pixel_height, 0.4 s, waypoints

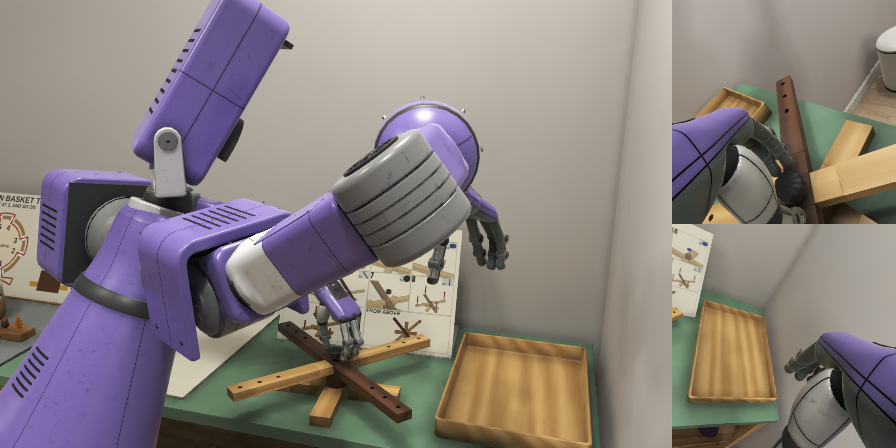R 182 319 935, 0 100 0, 76 0 65, 96, tips 15 -12 123, 21 106 124, 4 106 125, -13 107 122. L 1 602 1252, -1 100 1, -71 -1 70, 40, tips 14 -19 124, 24 -74 125, 6 -74 125, -10 -40 66. Base. Camera 699, 0 26 97, 100 0 0

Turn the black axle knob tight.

R460266380 L335349097500433499501t500500500i500500500m500499500r500500500 B500500500
